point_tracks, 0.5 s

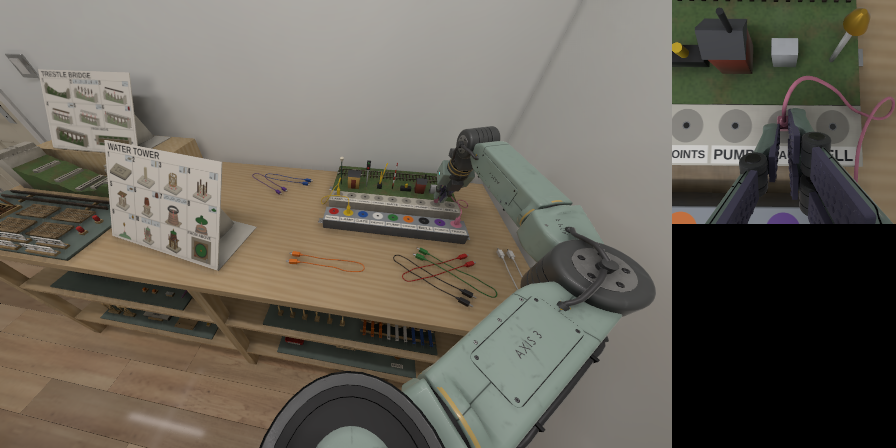R 352 -99 759, 7 39 92, 99 11 -12, 7. Base. Camera 533, 0 -73 -68
0: (453.9, 172.9, 0.649)
1: (434.9, 193.5, 0.761)
2: (443.1, 194.2, 0.758)
base: (0.000, 0.000, 0.000)

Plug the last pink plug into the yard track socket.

0: (452.3, 176.5, 0.657)
1: (433.6, 196.3, 0.769)
2: (442.1, 197.1, 0.766)
